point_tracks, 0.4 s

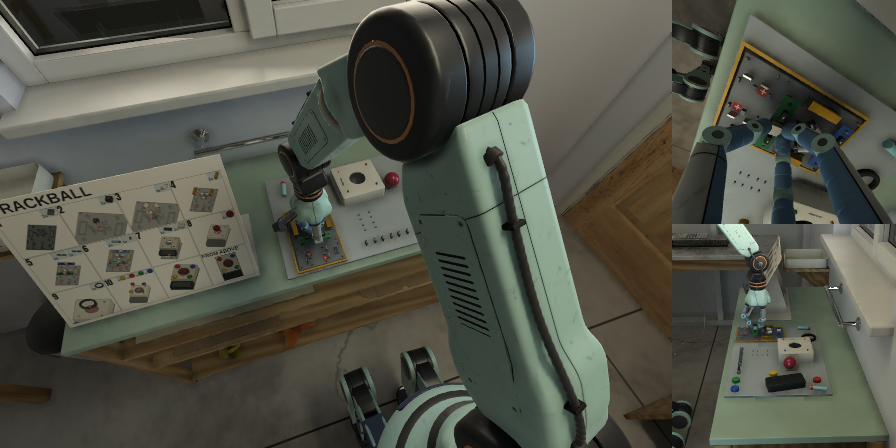R -56 15 762, 0 55 84, -29 -80 52, 8, tips 0 -24 146, 6 2 148, -6 2 148. Base. Head -17 57. Camera 698, 0 -54 -84
0: (308.9, 199.3, 0.662)
1: (314.0, 233.5, 0.755)
2: (311.1, 224.2, 0.770)
3: (0.000, -0.024, 0.146)
4: (0.006, 0.002, 0.148)
5: (-0.006, 0.002, 0.148)
base: (0.000, 0.000, 0.000)
head: (-0.301, 0.999)

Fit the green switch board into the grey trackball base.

0: (309.3, 202.3, 0.672)
1: (313.9, 234.3, 0.768)
2: (311.8, 227.9, 0.778)
3: (0.000, -0.020, 0.145)
4: (-0.005, -0.002, 0.142)
5: (0.003, -0.002, 0.143)
